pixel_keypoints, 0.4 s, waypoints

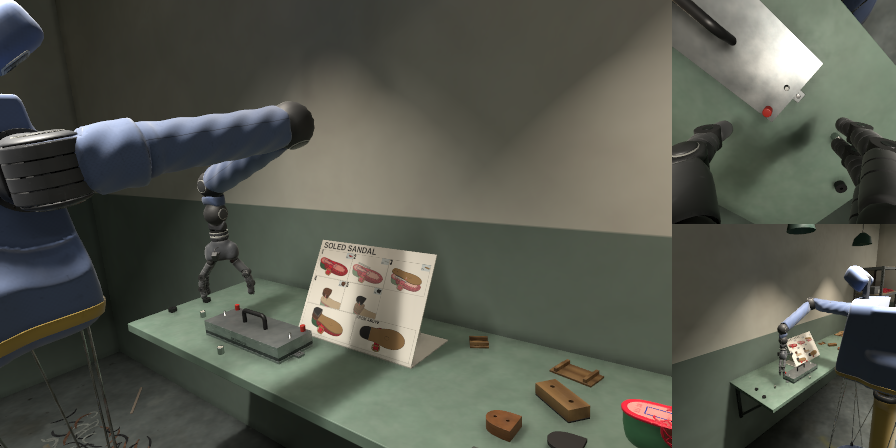R -363 221 1597, 9 97 24, -99 7 11, 135, tips 0 -80 177, 15 78 179, -15 77 178. Base. Camera 620, -8 -98 -20

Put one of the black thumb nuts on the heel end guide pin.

R376542507403576540367592514t500511500i500482499m500481499 B500500500
